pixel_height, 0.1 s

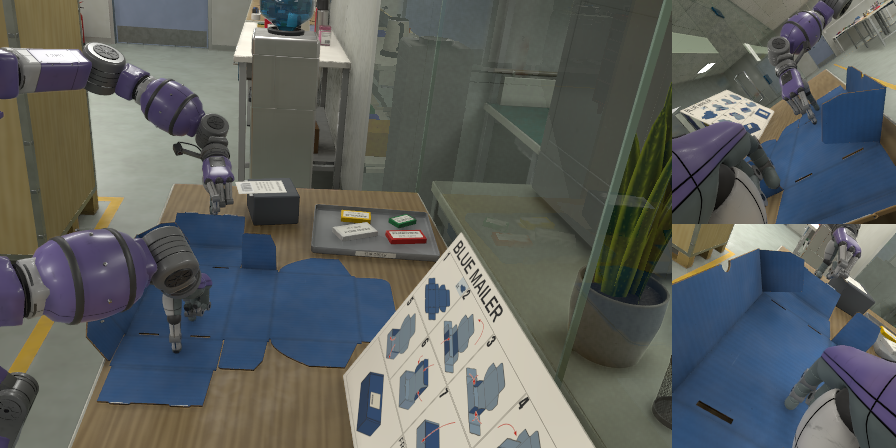R -210 619 865, 1 100 1, 6 -1 100, 51, tips 15 0 124, 14 89 126, 6 44 73, -10 40 65. L -222 577 1225, 12 92 -38, -26 40 88, 29, tips 15 -15 107, 17 -73 107, 6 -44 72, -10 -40 64. Base. Camera 636, 3 42 91, 100 -8 0

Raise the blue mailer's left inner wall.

R183332006497499501502t500500500i501505500m500500500r500500499 L212219066498502501493t501493499i500502500m500500499r500499498 B500500500
